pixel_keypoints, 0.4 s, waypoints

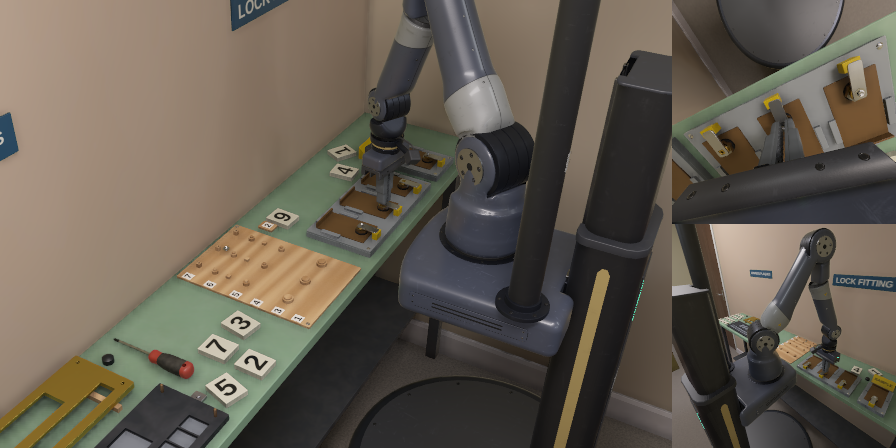R 103 -59 1798, -2 83 56, -61 44 -66, 6. Base. Camera 1008, 2 -82 -57

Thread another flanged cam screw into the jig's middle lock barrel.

R549385500552452503541463497 B500500500
